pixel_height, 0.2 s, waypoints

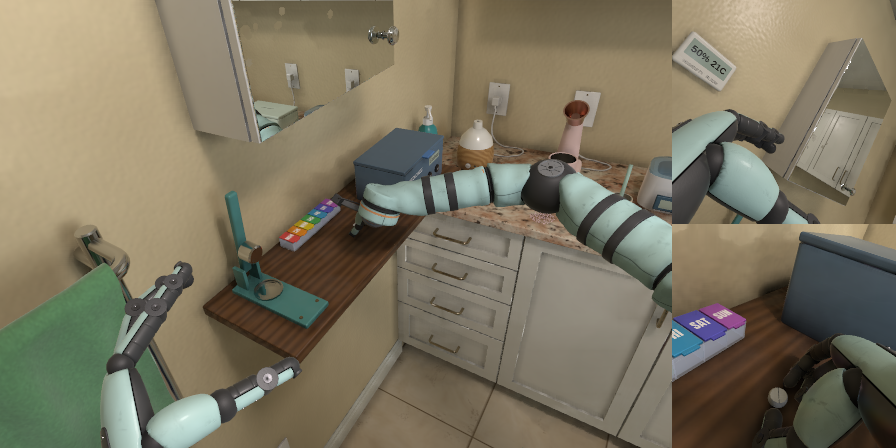R -9 588 817, -46 86 21, 41 -1 91, 14, tips 15 21 90, 14 58 91, 6 37 62. L -92 214 199, 59 -4 81, 75 41 -52, 81, tips 13 10 103, 18 -89 104, 3 -89 105. Camera 586, -5 57 82, 100 10 0

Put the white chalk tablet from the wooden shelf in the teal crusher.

R355227000500500500493t500505500i500495500m500500500 L229321372
